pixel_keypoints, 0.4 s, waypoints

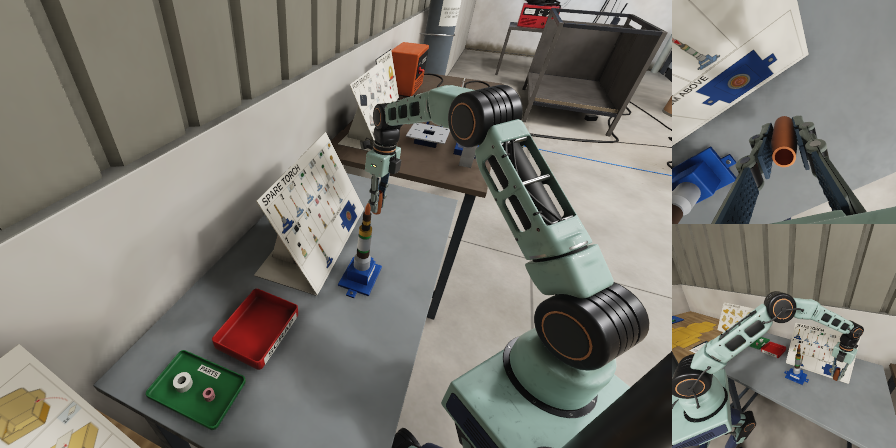R 129 -65 1086, -4 78 62, 62 -47 63, 26. Base. Camera 721, 3 -78 -62

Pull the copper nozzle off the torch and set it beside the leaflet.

R542444536535494538541487531 B500500500
